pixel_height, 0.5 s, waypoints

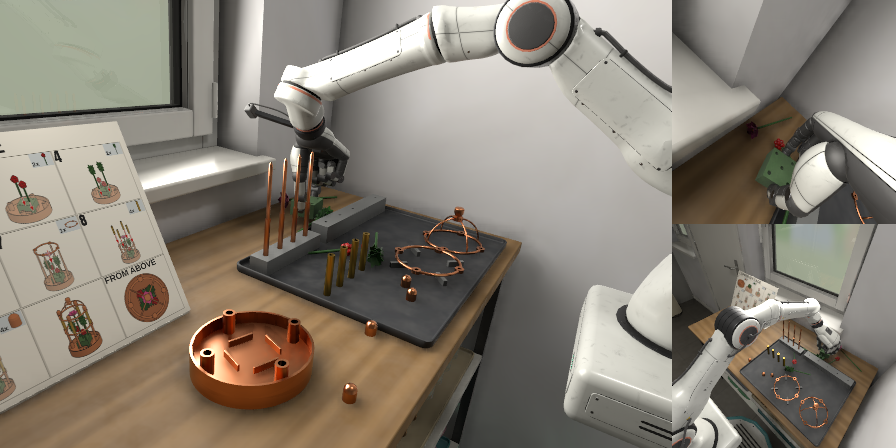R -27 355 1052, 0 100 0, 34 0 94, 31, tips 22 31 176, 22 104 178, 9 62 91, -14 58 81, -31 59 73. Base. Camera 412, 4 36 93, 99 -11 0

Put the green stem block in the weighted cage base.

R287186104500500500486t501518497i502483497m500502498r499503498l501500500 B500500500
